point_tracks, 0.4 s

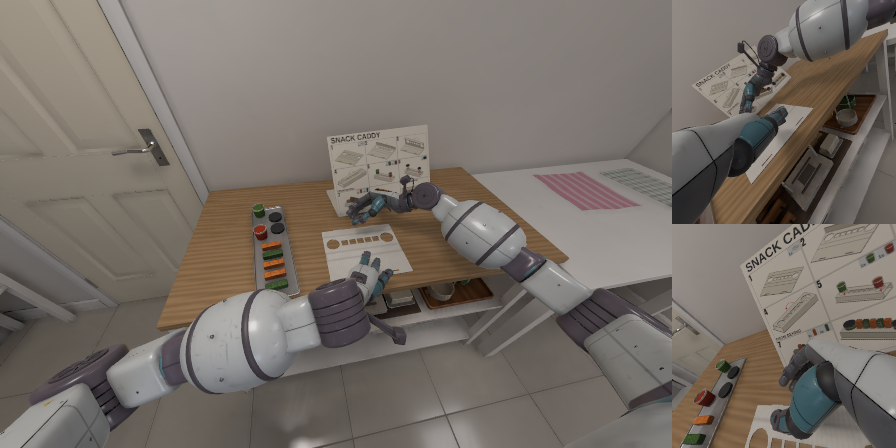R 66 -27 792, -81 56 15, -19 -50 85, 40, tips 21 28 153, 30 88 155, 6 88 154. L 68 200 583, 4 66 75, -30 73 -62, 33, tips 73 -128 92, 37 -174 124, 6 -190 125. Camera 1389, 0 -73 -68
0: (382.2, 195.6, 0.774)
1: (355.8, 219.4, 0.766)
2: (351.4, 211.5, 0.817)
3: (0.021, 0.028, 0.153)
4: (0.030, 0.088, 0.155)
5: (0.006, 0.088, 0.154)
10: (363.7, 278.2, 0.493)
11: (358.7, 310.0, 0.566)
12: (363.3, 290.6, 0.599)
13: (0.073, -0.128, 0.092)
14: (0.037, -0.174, 0.124)
15: (0.006, -0.190, 0.125)

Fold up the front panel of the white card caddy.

0: (382.3, 195.6, 0.774)
1: (355.9, 219.4, 0.766)
2: (351.5, 211.5, 0.817)
3: (0.022, 0.028, 0.153)
4: (0.030, 0.089, 0.155)
10: (369.8, 288.0, 0.512)
11: (364.4, 317.4, 0.586)
12: (368.5, 298.3, 0.619)
13: (0.072, -0.128, 0.092)
14: (0.038, -0.177, 0.119)
